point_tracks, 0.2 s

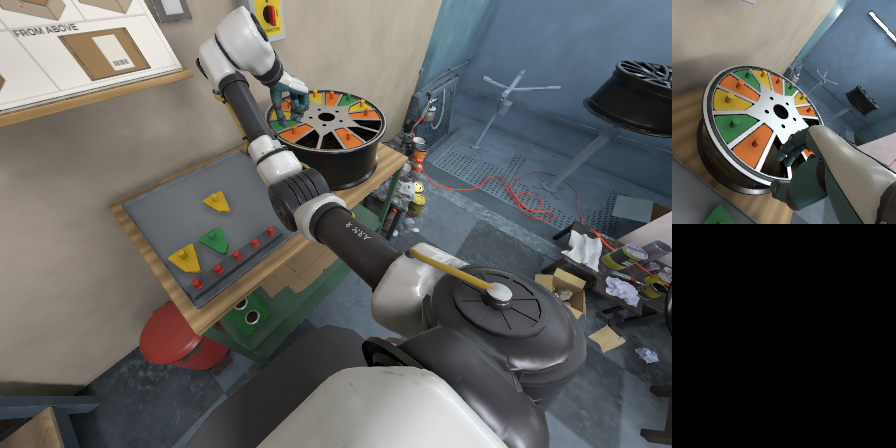R -128 -292 622, -6 60 80, 58 -63 52, 27, tips 15 26 124, 24 67 125, 6 68 125, -10 40 66, -22 39 59. Base. Head -40 49. Camera 1371, 6 -60 -80
0: (283.3, 68.1, 0.526)
1: (282.9, 121.3, 0.610)
2: (294.5, 114.8, 0.634)
3: (0.015, 0.026, 0.124)
4: (0.024, 0.067, 0.125)
5: (0.006, 0.068, 0.125)
6: (-0.010, 0.040, 0.066)
7: (-0.022, 0.039, 0.059)
base: (0.000, 0.000, 0.000)
head: (-0.690, 0.851)

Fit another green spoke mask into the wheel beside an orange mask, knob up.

0: (264.8, 86.5, 0.522)
1: (267.4, 137.7, 0.605)
2: (278.5, 130.1, 0.630)
3: (0.015, 0.025, 0.124)
6: (-0.010, 0.040, 0.065)
7: (-0.021, 0.039, 0.059)
head: (-0.689, 0.851)
